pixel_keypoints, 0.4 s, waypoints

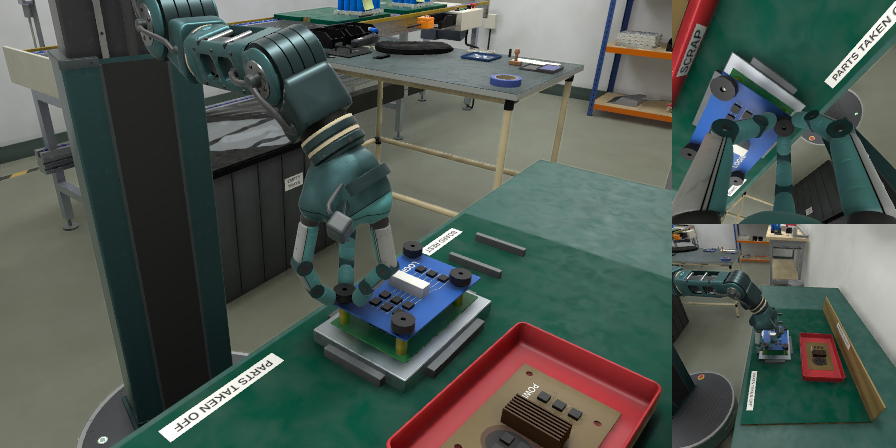R 10 69 617, 0 89 45, -83 -26 50, 23, tips 0 -19 153, 17 10 153, -17 10 153. Base. Camera 428, 0 -89 -46

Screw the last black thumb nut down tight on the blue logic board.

R509441498532594509484587488t500493499i506504499m494504499 B500500500
